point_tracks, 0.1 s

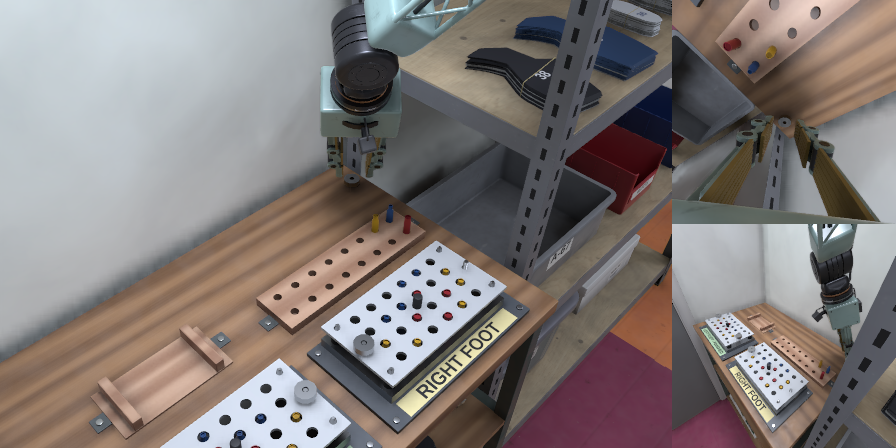R 33 -107 1234, -1 37 93, -100 -1 -1, 40. Base. Camera 1688, 1 -74 -68
0: (356.6, 128.6, 1.122)
1: (370.7, 162.5, 1.234)
2: (336.9, 162.2, 1.233)
base: (0.000, 0.000, 0.000)

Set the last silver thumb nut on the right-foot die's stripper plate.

0: (356.2, 130.0, 1.156)
1: (368.6, 158.6, 1.271)
2: (335.8, 159.5, 1.269)
